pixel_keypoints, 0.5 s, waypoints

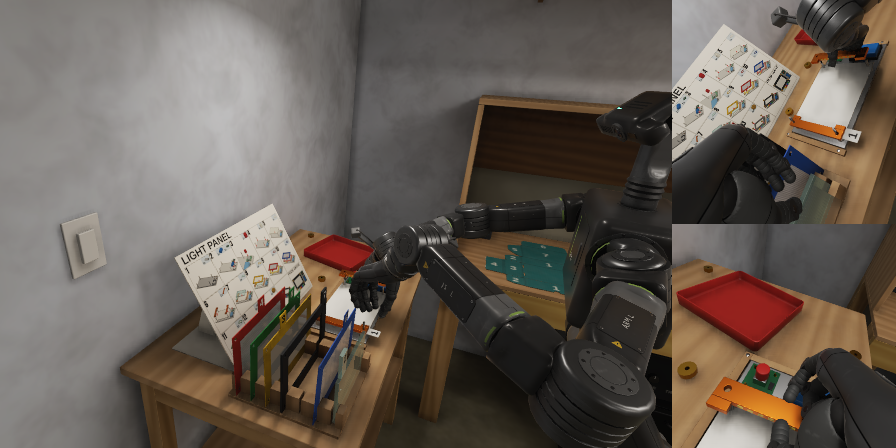R 84 172 1183, -43 77 47, 36 -33 87, 9, tips 17 30 106, 18 63 108, 6 45 62, -10 43 56, -22 42 51. L 89 178 803, -6 93 37, 55 34 -77, 13, tips 15 -32 125, 21 -61 125, 4 -60 125, -12 -61 122, -27 -64 109. Base. Camera 656, 6 -93 -37

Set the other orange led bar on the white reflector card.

R544543504525586507527582500t500502498i500495497m500499501r500499500l500500500 L546548500546630497535616503i500500500m500501500r500500500 B500500500
